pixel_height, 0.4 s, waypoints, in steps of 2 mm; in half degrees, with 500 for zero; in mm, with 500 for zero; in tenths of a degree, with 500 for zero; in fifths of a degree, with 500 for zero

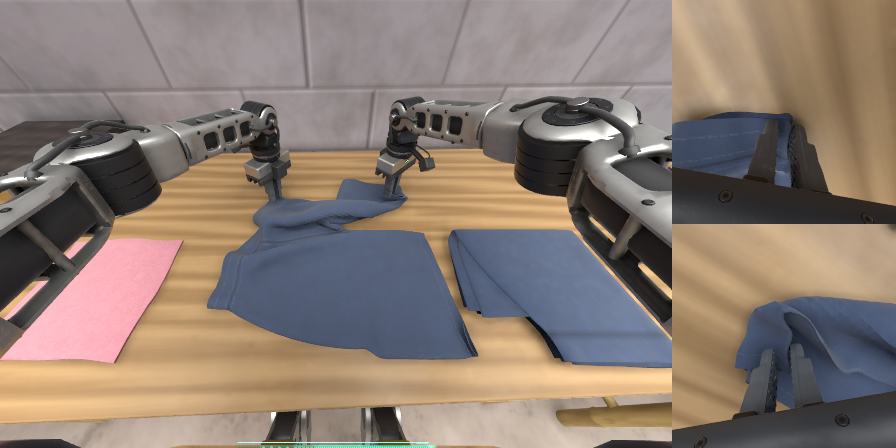R 153 406 489, 0 100 0, -71 0 -71, 14. L -170 413 476, -3 100 -5, 51 6 86, 13. Base. Head 0 48. Camera 1227, 0 74 67, 100 0 0

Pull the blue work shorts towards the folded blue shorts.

R390189411500500500492 L273197405500500499494 B500500500
